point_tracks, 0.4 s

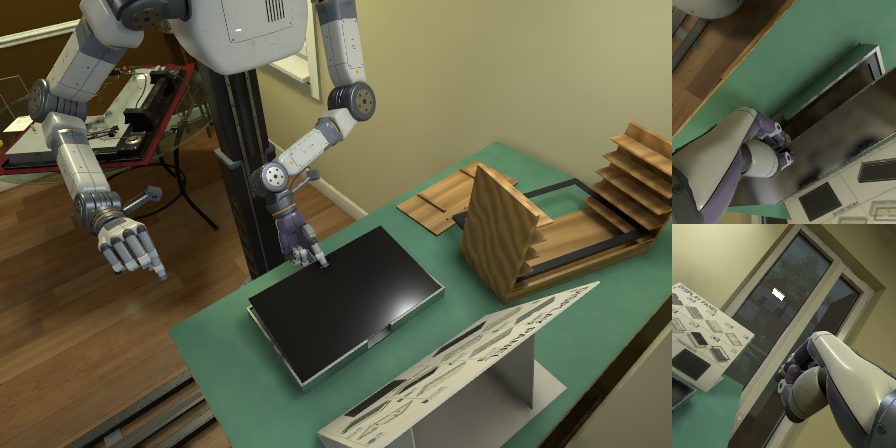R -302 86 721, 59 81 -8, 35 -34 -87, 0, tips 21 44 80, 17 48 125, 6 43 74, -10 40 66, -23 39 60. L -28 89 934, 58 68 -45, 4 -58 -81, 0, tips 14 -42 124, 23 -54 125, 5 -53 125, -10 -43 56, -22 -42 51. Base. Camera 763, -5 -74 -68
0: (120.9, 217.0, 0.730)
1: (159.1, 274.7, 0.729)
2: (158.9, 272.0, 0.712)
3: (0.021, 0.044, 0.080)
4: (0.017, 0.048, 0.125)
5: (0.006, 0.043, 0.074)
6: (-0.010, 0.040, 0.066)
7: (-0.023, 0.039, 0.060)
10: (293.7, 226.1, 0.989)
11: (322.6, 260.6, 0.926)
12: (322.4, 265.1, 0.942)
13: (0.014, -0.042, 0.124)
14: (0.023, -0.054, 0.125)
15: (0.005, -0.053, 0.125)
16: (-0.010, -0.043, 0.056)
17: (-0.022, -0.042, 0.051)
base: (0.000, 0.000, 0.000)

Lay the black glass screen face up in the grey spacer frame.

0: (120.9, 216.9, 0.730)
1: (159.1, 274.6, 0.730)
2: (159.0, 271.8, 0.712)
4: (0.018, 0.049, 0.124)
10: (293.7, 225.2, 0.986)
11: (322.7, 261.2, 0.927)
12: (322.3, 265.4, 0.944)
13: (0.019, -0.083, 0.099)
14: (0.019, -0.034, 0.114)
15: (0.005, -0.032, 0.111)
16: (-0.011, -0.042, 0.056)
